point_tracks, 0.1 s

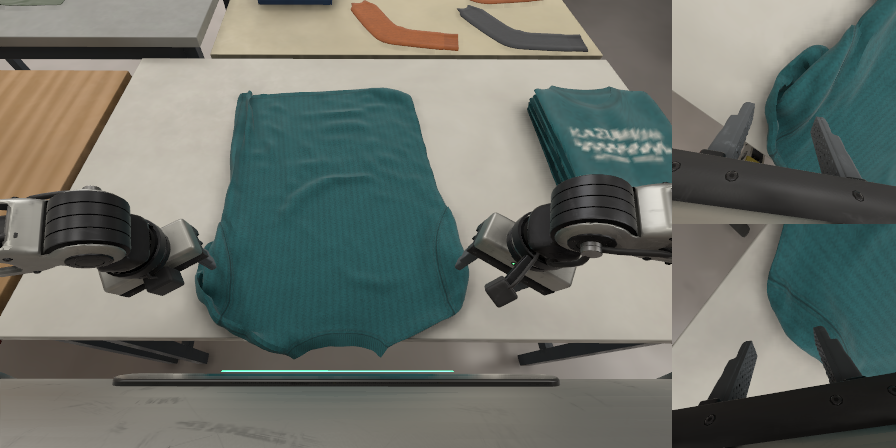R 233 79 478, -5 43 90, -84 -51 19, 60. L -235 78 480, -1 35 94, 87 -46 19, 60. Base. Head 0 60. Camera 1338, 0 -50 -87
0: (530.5, 246.2, 0.369)
1: (506.2, 287.1, 0.470)
2: (458.8, 259.7, 0.485)
10: (143.7, 252.3, 0.368)
11: (211.1, 259.9, 0.488)
12: (162.8, 284.7, 0.472)
base: (0.000, 0.000, 0.000)
head: (0.001, 1.047)

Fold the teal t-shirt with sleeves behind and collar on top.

0: (532.1, 235.3, 0.371)
1: (509.8, 276.9, 0.472)
2: (459.8, 256.3, 0.484)
10: (141.3, 240.6, 0.370)
11: (210.5, 257.3, 0.487)
12: (160.1, 275.2, 0.475)
